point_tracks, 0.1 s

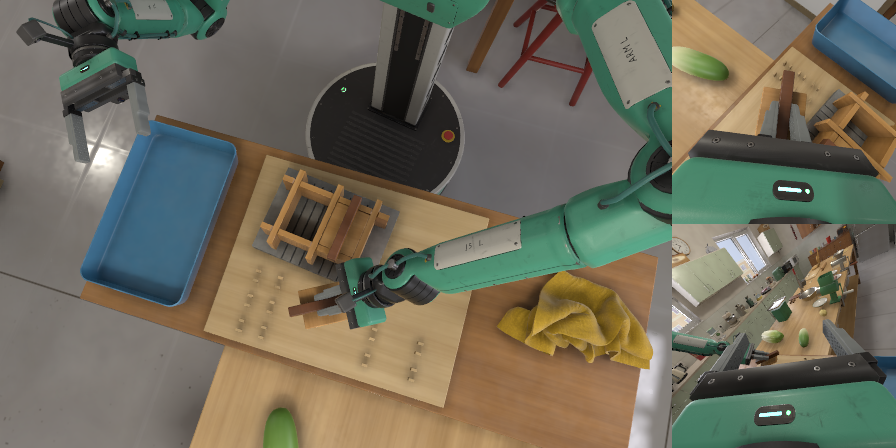R -330 -122 697, 25 96 -15, -90 28 34, 110. L -22 146 868, -67 31 67, -22 -95 22, 17. Camera 1051, -2 -22 -97
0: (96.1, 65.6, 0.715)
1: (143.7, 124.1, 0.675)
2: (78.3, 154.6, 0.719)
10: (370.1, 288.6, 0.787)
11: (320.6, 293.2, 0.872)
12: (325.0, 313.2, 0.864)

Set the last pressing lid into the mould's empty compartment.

0: (96.2, 65.7, 0.715)
1: (143.9, 124.2, 0.675)
2: (78.3, 154.6, 0.719)
10: (368.1, 279.4, 0.787)
11: (320.4, 292.3, 0.869)
12: (323.5, 302.9, 0.865)
